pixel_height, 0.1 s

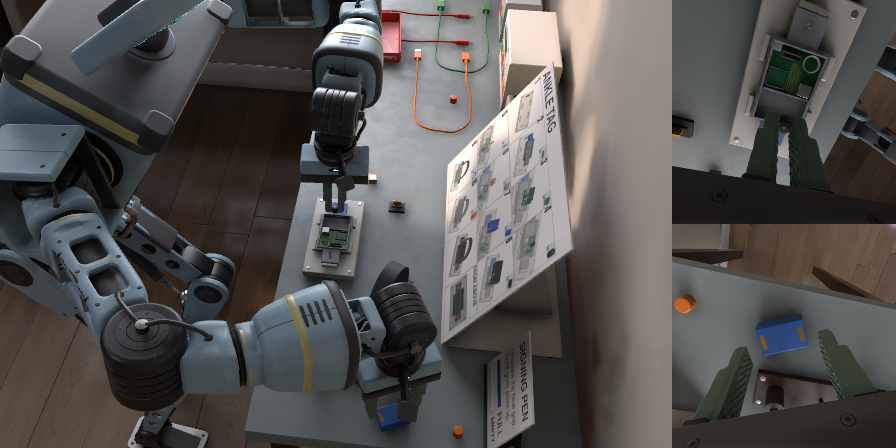R 79 998 552, 0 100 0, -95 0 -30, 58. L -6 981 930, -1 100 0, -100 -1 4, 11. Base. Camera 1054, 0 74 67, 100 0 0

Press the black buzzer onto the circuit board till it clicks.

R393402057 L326224060500510499489 B500500500
